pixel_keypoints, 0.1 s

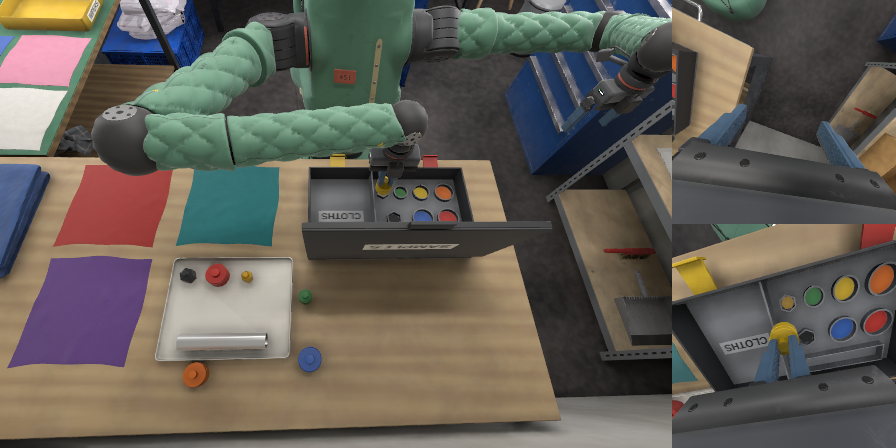R 130 -114 824, -5 42 91, 100 0 5, 14. L 633 -255 801, -4 42 91, 97 -18 13, 100. Base. Camera 825, 4 -42 -91

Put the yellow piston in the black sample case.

R578383511562427510571426509 L789291500768344500727353500 B500500500
